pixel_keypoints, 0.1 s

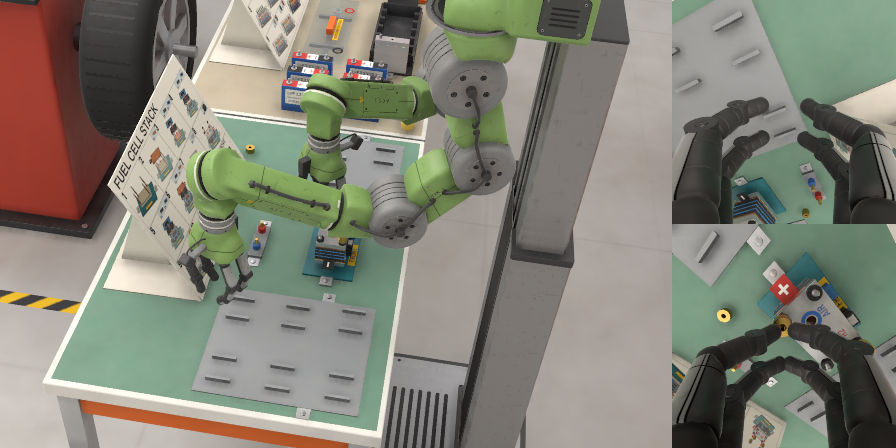R -31 -37 1812, -5 74 67, 62 55 -55, 5, tips 17 -10 145, 18 11 144, -18 5 144, -18 -5 144. L -208 109 1627, -8 74 67, -83 -42 37, 28, tips 18 22 147, 18 -22 147, -18 -22 147, -18 22 146. Base. Camera 1296, 5 -74 -67

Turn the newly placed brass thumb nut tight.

R485405506481472506485480507t502515493i500476490m500481490r500519490 L380516500370582500391600500t500500501i500500500m500500500r500500500
